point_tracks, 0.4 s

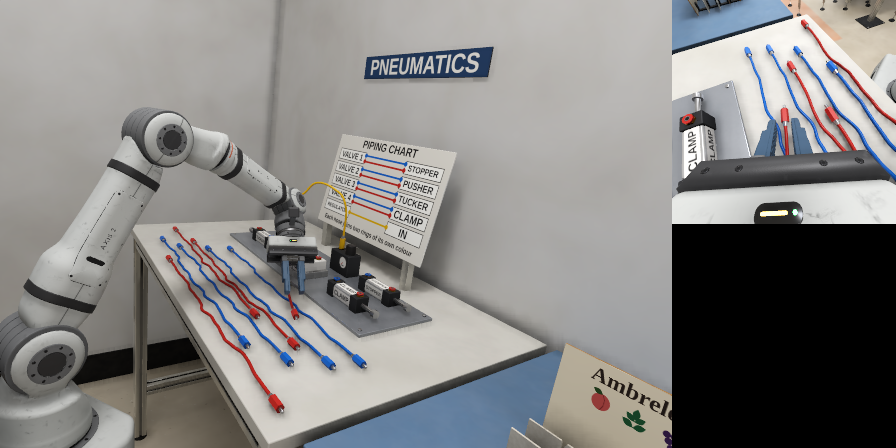R -92 141 946, 11 85 -52, -96 -4 -28, 20. Base. Camera 1240, 11 -97 -24
0: (290.2, 239.9, 1.009)
1: (302.4, 287.1, 0.952)
2: (284.2, 287.1, 0.940)
base: (0.000, 0.000, 0.000)

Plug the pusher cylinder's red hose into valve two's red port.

0: (291.3, 251.6, 0.984)
1: (303.9, 300.6, 0.926)
2: (285.3, 300.7, 0.915)
